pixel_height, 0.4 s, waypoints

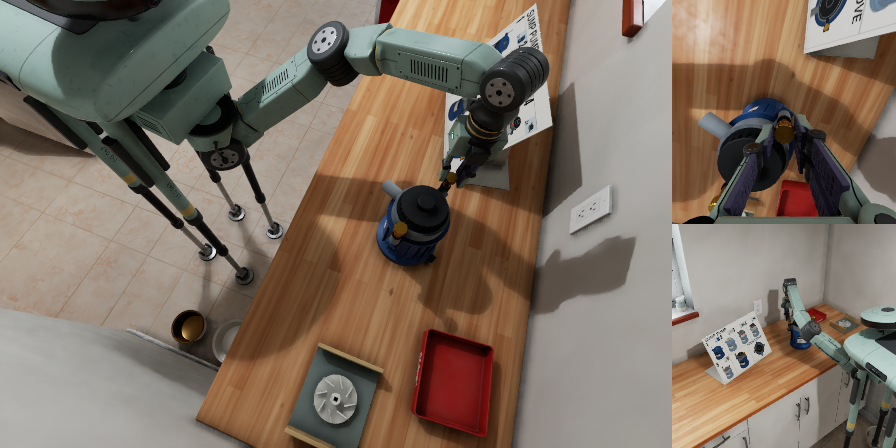R 262 577 376, 0 100 0, 99 0 -11, 25. Base. Camera 798, 2 91 41, 100 -2 0

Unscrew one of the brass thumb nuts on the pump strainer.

R452174220500463500515 B500500500
